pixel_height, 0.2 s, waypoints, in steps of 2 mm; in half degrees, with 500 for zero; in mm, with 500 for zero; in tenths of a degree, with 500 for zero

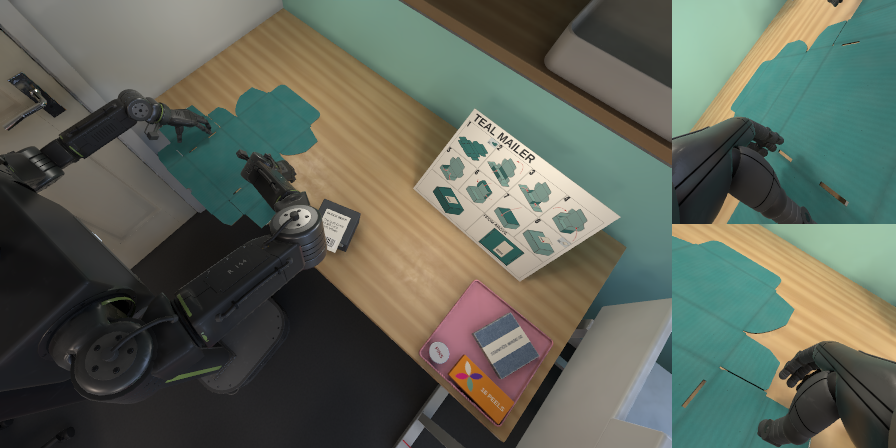R -179 883 474, -30 95 2, 72 22 66, 47, tips 13 10 105, 18 71 105, 3 69 105, -10 69 102, -23 70 92. L -466 895 639, -5 100 1, -91 -4 -41, 81, tips 13 11 103, 18 -89 104, 3 -89 105, -11 -90 102, -24 -88 86. Base. Camera 1736, 1 94 34, 100 -1 0

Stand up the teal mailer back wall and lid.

R279171433508511519496t500505500i500498500m500499500r500499500l500500500 L199146418499523497500t500500500i500500500m500500500 B500500500
